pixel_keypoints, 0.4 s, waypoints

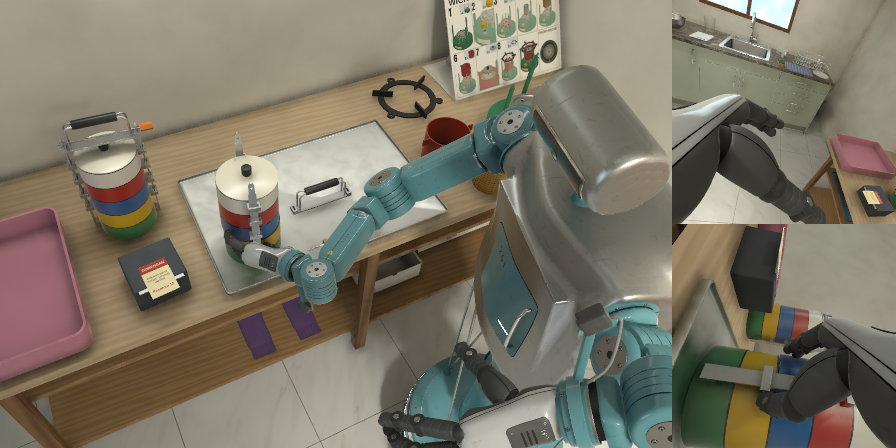R -176 40 1299, -21 -36 91, -95 -16 -28, 67, tips 21 24 124, 21 104 125, 5 109 125. L 99 175 628, -56 -17 81, 73 -57 38, 96, tips 15 12 123, 21 -106 124, 4 -106 125. Base. Camera 1137, 4 -63 -77

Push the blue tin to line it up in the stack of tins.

R425559499445532503395519497t497478501i502509496m500513496 L681820500 B500500500
